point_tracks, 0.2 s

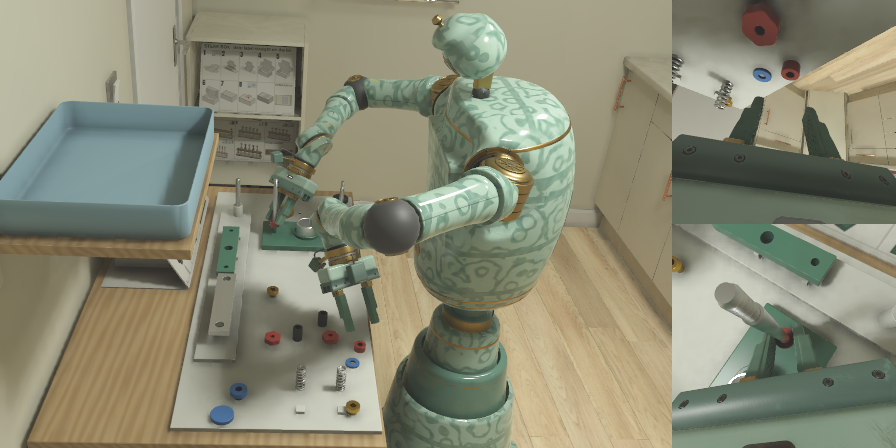R -149 -14 1811, -46 89 -2, -74 -37 56, 22. L 51 192 1452, 27 96 -5, 84 -21 50, 48. Base. Camera 964, 7 -87 -50
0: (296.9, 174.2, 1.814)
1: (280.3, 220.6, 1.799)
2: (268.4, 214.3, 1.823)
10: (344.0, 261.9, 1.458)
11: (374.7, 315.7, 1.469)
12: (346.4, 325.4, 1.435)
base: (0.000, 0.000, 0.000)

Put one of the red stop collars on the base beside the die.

0: (297.2, 179.7, 1.820)
1: (279.6, 225.4, 1.808)
2: (270.1, 220.4, 1.827)
10: (344.1, 262.0, 1.458)
11: (374.9, 315.9, 1.469)
12: (346.6, 325.5, 1.435)
